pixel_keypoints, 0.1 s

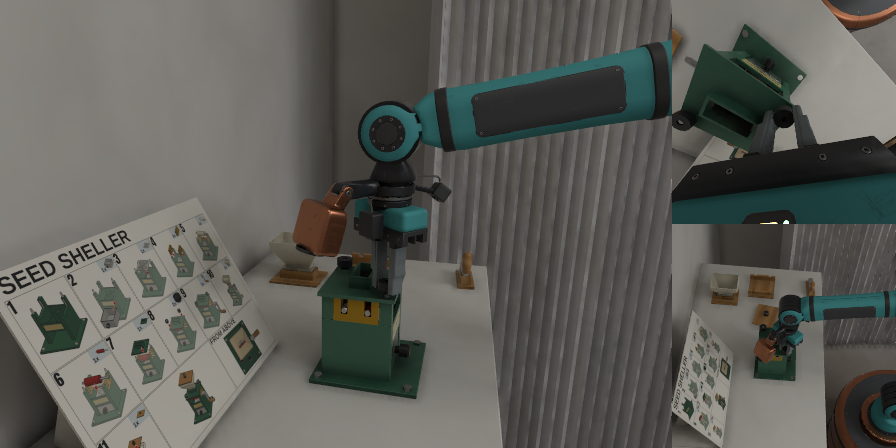R 77 88 753, -1 97 25, 58 21 -79, 25. Camera 446, 1 -97 -25

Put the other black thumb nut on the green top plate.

R552473501545586489554592514
